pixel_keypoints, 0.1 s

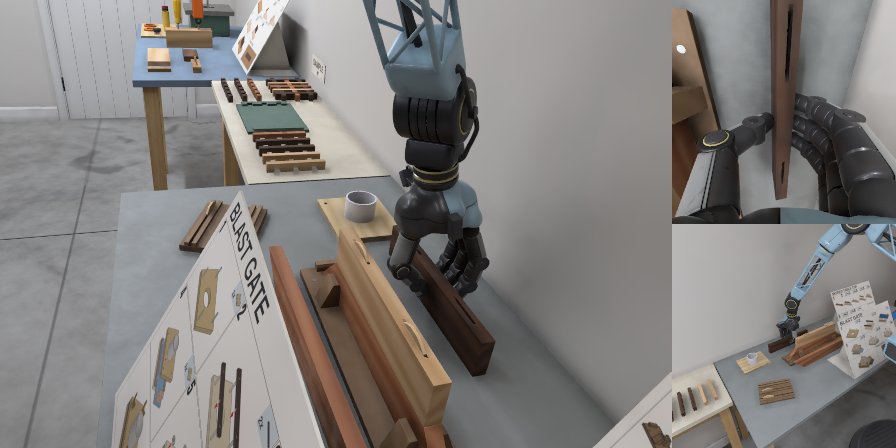R 153 86 787, 12 82 55, 95 -25 17, 18, tips 0 -25 176, 30 15 179, 0 17 177, -30 16 178. Camera 1305, 8 -86 -50

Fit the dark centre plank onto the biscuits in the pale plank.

R598485500592586502605580498t500527488i500487494m500487495r500485494
